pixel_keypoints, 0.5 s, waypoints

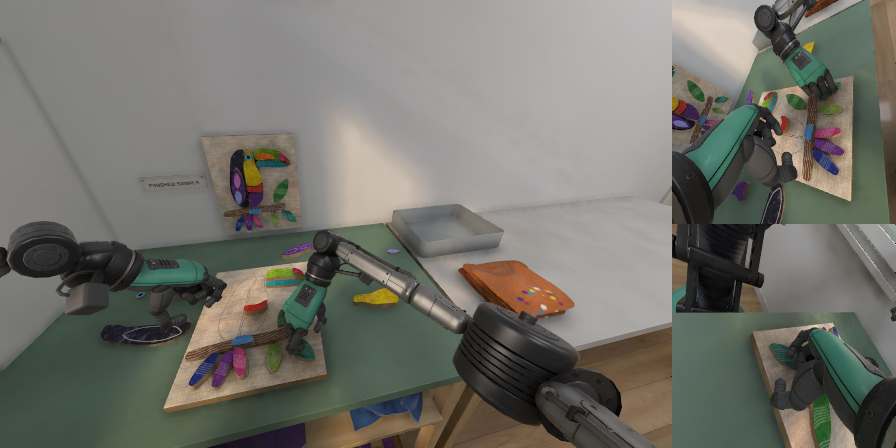R -60 260 498, 0 88 47, -58 39 -71, 22, tips 17 21 107, 17 72 106, 6 43 74, -10 41 66, -21 39 59. L -254 166 411, 0 88 48, -67 36 -65, 17, tips 17 -24 106, 17 -69 108, 6 -43 74, -10 -40 66, -21 -39 60. Base. Camera 1288, -1 -88 -48

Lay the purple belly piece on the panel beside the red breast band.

R487601454495651463480673458t500500500i499502502m500500499r500500500l500500500 L333546667339627633366602656t498512504i498488504m500500500l499500499 B500500500
